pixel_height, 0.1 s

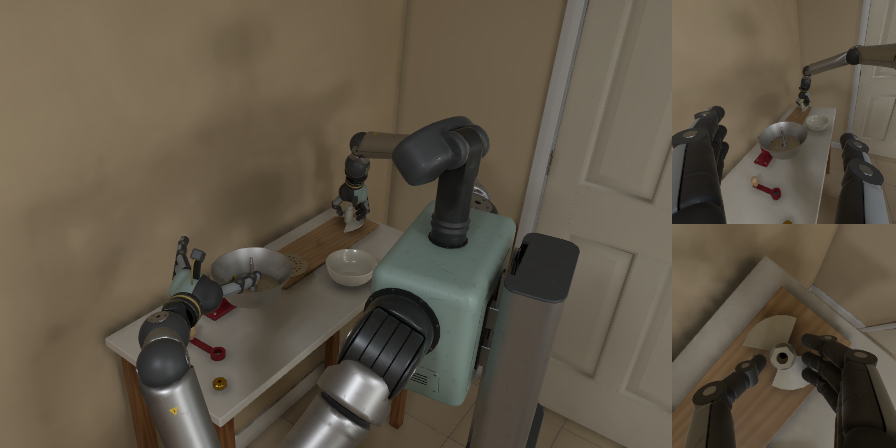R 80 939 1746, -5 91 40, 99 0 12, 40, tips 0 -29 145, 23 28 146, 0 28 147, -23 28 146. L -201 632 945, 18 7 98, 96 21 -19, 126, tips 0 76 145, 23 -74 147, 0 -74 147, -23 -74 147. Base. Camera 1010, 2 49 87, 100 -4 0

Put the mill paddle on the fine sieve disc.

R349211070500500500497t500502500i500499500m500498500r500500500 L217264378500500500500
